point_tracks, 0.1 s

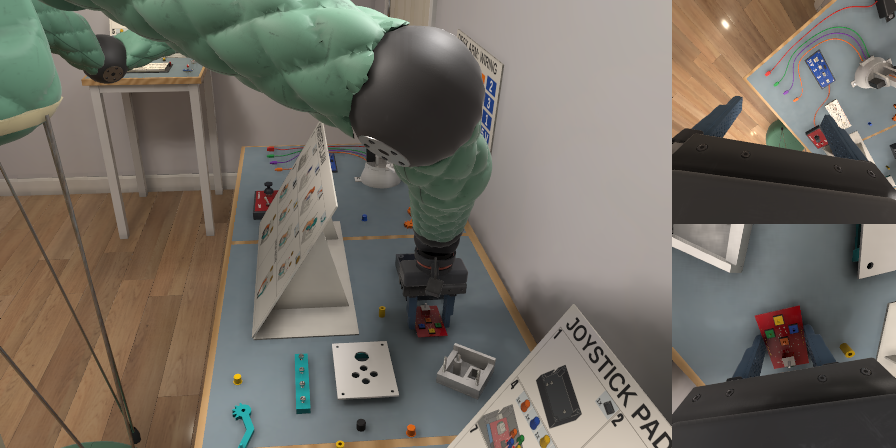R 170 177 1091, 0 87 49, -100 4 -7, 53. L -149 -486 1645, 0 86 50, 70 36 -62, 110. Base. Camera 1503, 0 -87 -49
0: (433.0, 264.6, 1.032)
1: (447.2, 318.4, 1.093)
2: (408.1, 320.4, 1.088)
10: (279.0, 1.8, 1.585)
11: (296.7, 51.5, 1.605)
12: (266.3, 43.3, 1.685)
base: (0.000, 0.000, 0.000)

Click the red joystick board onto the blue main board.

0: (434.1, 256.2, 1.024)
1: (445.8, 311.0, 1.085)
2: (411.5, 312.7, 1.080)
10: (278.9, 1.7, 1.585)
11: (296.7, 51.5, 1.605)
12: (266.3, 43.3, 1.685)
